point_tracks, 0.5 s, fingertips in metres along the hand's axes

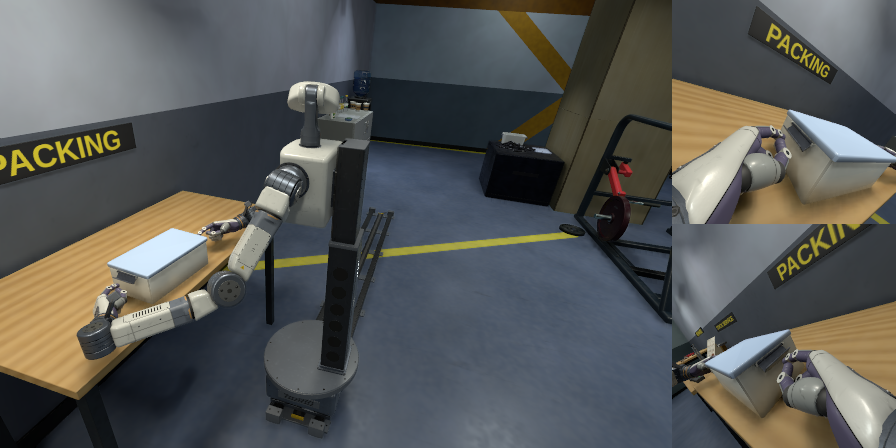R -497 72 1391, -14 75 -65, -96 -25 -9, 0, tips 32 78 94, 29 109 121, 6 41 64, -10 37 59, -22 37 54. L -627 228 1048, 22 0 97, 90 39 -21, 0, tips 33 -78 94, 29 -110 121, 5 -40 64, -10 -38 59, -22 -38 54. Base. Camera 767, 7 -90 -44
0: (222.9, 219.0, 1.470)
1: (214.9, 241.4, 1.392)
2: (210.0, 240.2, 1.390)
3 thumb: (0.032, 0.078, 0.094)
4 index: (0.029, 0.109, 0.121)
5 middle: (0.006, 0.041, 0.064)
6 ring: (-0.010, 0.037, 0.059)
7 little: (-0.022, 0.037, 0.054)
10: (94.0, 307.1, 0.931)
11: (132.2, 299.1, 1.046)
12: (127.1, 296.3, 1.050)
13 thumb: (0.033, -0.078, 0.094)
14 index: (0.029, -0.110, 0.121)
15 middle: (0.005, -0.040, 0.064)
16 ring: (-0.010, -0.038, 0.059)
17 little: (-0.022, -0.038, 0.054)
base: (0.000, 0.000, 0.000)

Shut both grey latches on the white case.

0: (217.4, 225.5, 1.453)
1: (209.5, 249.5, 1.381)
2: (204.5, 248.0, 1.377)
4 index: (0.029, 0.109, 0.122)
6 ring: (-0.010, 0.038, 0.059)
10: (105.8, 306.4, 0.968)
11: (140.8, 299.6, 1.083)
12: (136.1, 296.3, 1.087)
14 index: (0.028, -0.109, 0.121)
